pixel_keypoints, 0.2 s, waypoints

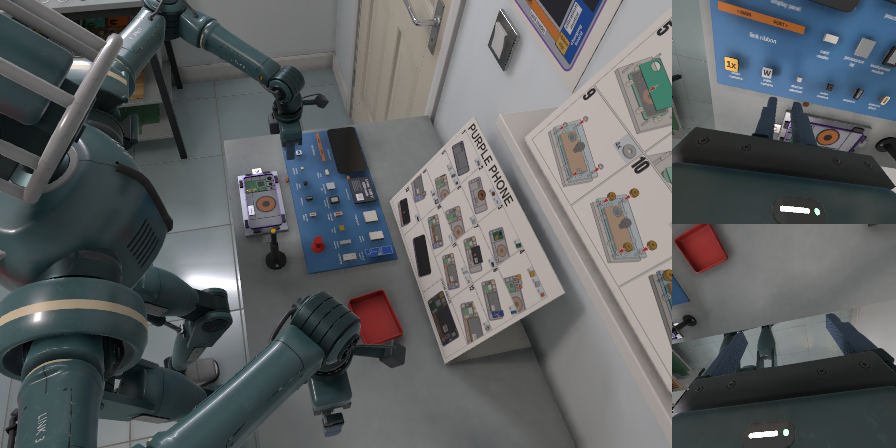R -19 229 719, -4 57 82, 22 81 -55, 110. L -116 -182 1262, -5 57 82, 21 81 -55, 21. Base. Camera 1004, 4 -57 -82

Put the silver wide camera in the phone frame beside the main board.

R487695500 L459326516462389514459369517 B500500500
